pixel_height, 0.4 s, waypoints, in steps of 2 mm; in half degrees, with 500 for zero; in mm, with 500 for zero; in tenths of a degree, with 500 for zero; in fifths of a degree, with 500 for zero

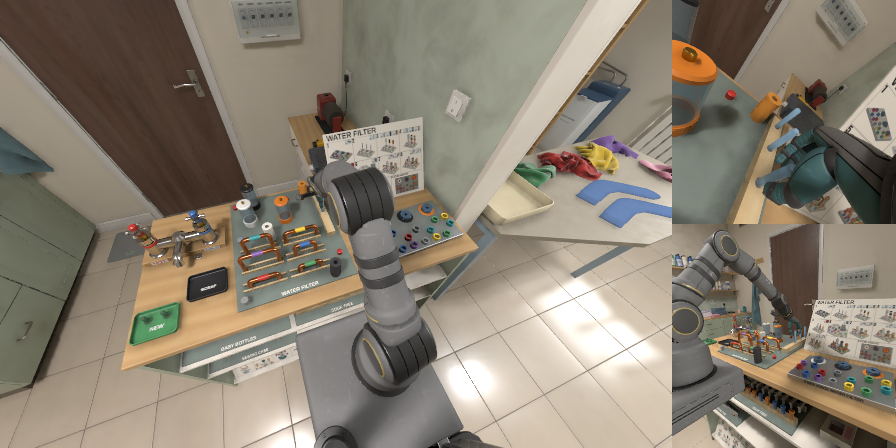R -56 609 600, 0 100 0, -7 0 100, 26, tips 13 20 104, 18 58 106, 3 58 105. Base. Head -19 51. Camera 1543, 0 78 63, 100 0 0

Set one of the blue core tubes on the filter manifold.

R320201467500500500496t500503500i500496500m500497500 B500500500
